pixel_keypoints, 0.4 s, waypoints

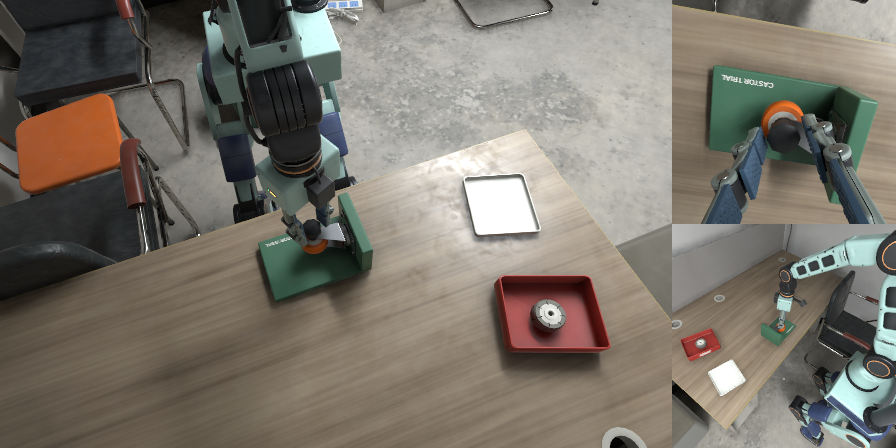R -41 2 672, 4 47 88, 72 -63 30, 40. Base. Camera 693, -5 -47 -88

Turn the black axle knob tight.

R466441500476526492473477508 B500500500
